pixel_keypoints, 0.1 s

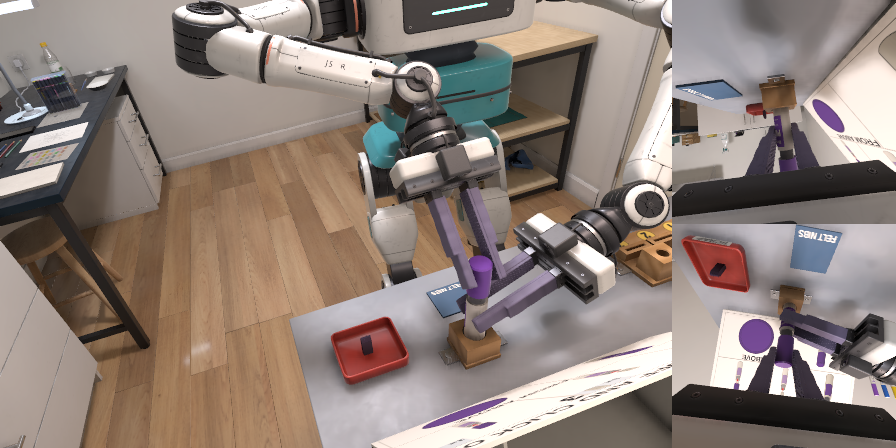R 183 64 525, 30 94 -15, 95 -28 15, 29. L 190 121 570, -83 55 1, 33 52 -79, 27. Base. Camera 540, -14 -80 -59

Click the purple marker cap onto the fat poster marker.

R611453512636586517649579508 L710558500641638519632622482 B500500500
